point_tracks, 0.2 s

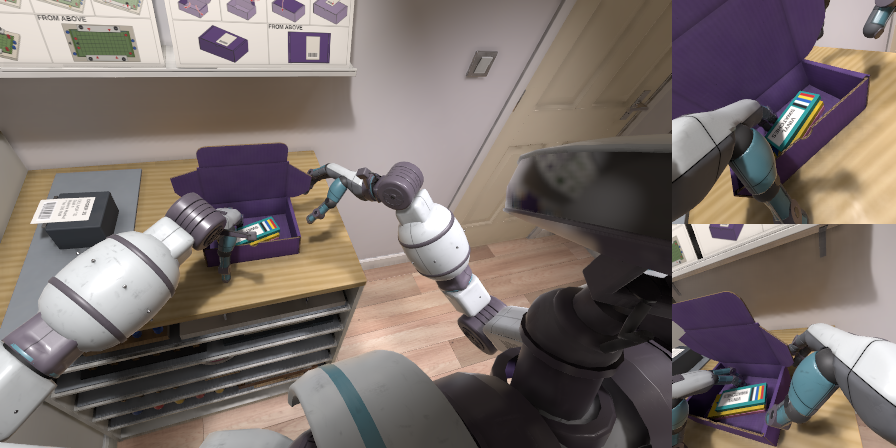R -72 -59 881, -77 54 33, -26 -75 61, 92, tips 21 3 153, 29 118 154, 6 113 154. L -266 67 875, -10 70 71, 5 72 -69, 119, tips 21 27 144, 30 -143 146, 5 -141 145. Base. Camera 1630, 14 -66 -74
0: (343.6, 172.7, 0.841)
1: (311.9, 216.1, 0.846)
2: (302.8, 185.4, 0.915)
3: (0.021, 0.003, 0.153)
4: (0.029, 0.118, 0.154)
5: (0.006, 0.113, 0.154)
10: (224.9, 216.0, 0.790)
11: (226.6, 271.5, 0.827)
12: (235.1, 229.5, 0.924)
13: (0.021, 0.027, 0.144)
14: (0.030, -0.143, 0.146)
15: (0.005, -0.141, 0.145)
base: (0.000, 0.000, 0.000)

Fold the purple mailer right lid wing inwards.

0: (337.5, 178.4, 0.824)
1: (303.6, 221.1, 0.831)
2: (297.2, 190.1, 0.900)
4: (0.030, 0.112, 0.154)
10: (224.8, 217.3, 0.801)
11: (226.4, 273.3, 0.831)
12: (235.3, 233.3, 0.933)
15: (0.006, -0.144, 0.147)
